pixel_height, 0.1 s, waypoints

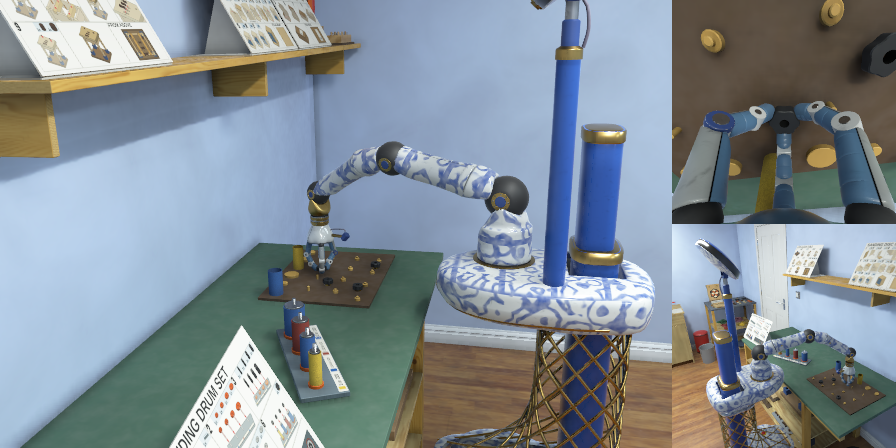R -68 743 2045, 0 100 0, -82 0 -57, 24, tips 0 -20 146, 18 10 146, -17 10 146. Base. Camera 772, -1 28 96, 100 3 0

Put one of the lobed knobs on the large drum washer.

R320259059499500500485t500513495i484490492m515491492 B500500500
